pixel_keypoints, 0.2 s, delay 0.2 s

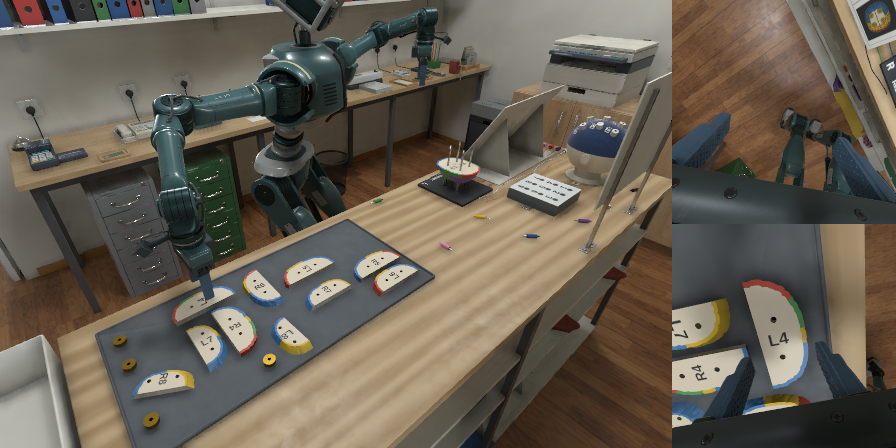R -301 136 852, 2 83 56, -64 -42 64, 66. L 329 -562 1471, 2 83 56, -12 55 -82, 110. Base. Camera 642, -2 -83 -56

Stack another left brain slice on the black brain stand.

R351530498371609498356579499 L587231500 B500500500
